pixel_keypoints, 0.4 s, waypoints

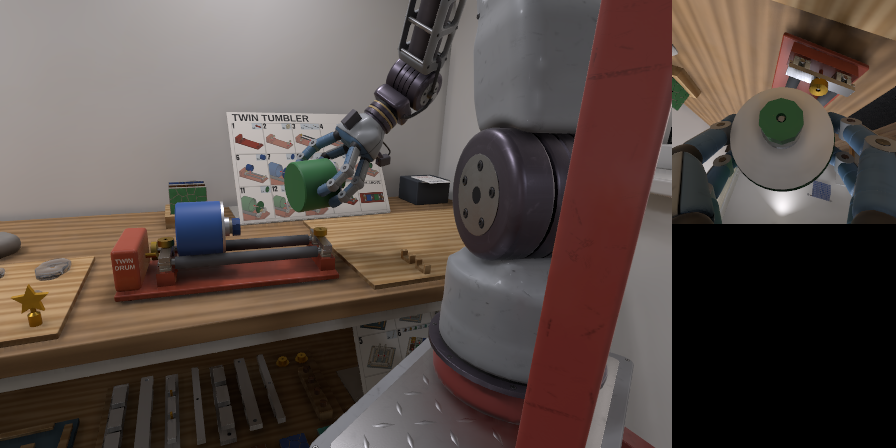R -34 -75 732, -70 72 1, 50 50 -71, 81, tips 19 -50 147, 18 47 147, -18 47 147, -18 -49 147. Base. Camera 290, 3 -96 -28

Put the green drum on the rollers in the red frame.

R526373467473439470486454455t500512500i500477498m500476498r500526497 B500500500
